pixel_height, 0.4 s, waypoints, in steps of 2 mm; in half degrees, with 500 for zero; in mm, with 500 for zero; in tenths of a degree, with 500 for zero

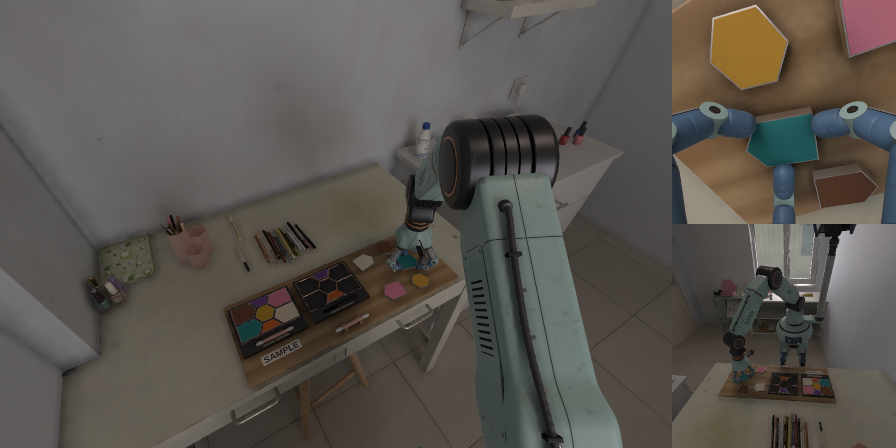R 197 683 569, 0 100 0, -89 0 45, 46, tips 0 -31 133, 27 15 133, -27 15 133. Base. Camera 1447, 0 68 73, 100 0 0

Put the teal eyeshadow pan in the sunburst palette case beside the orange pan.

R406262383500500500485t500501501i494497497m505497498 B500500500
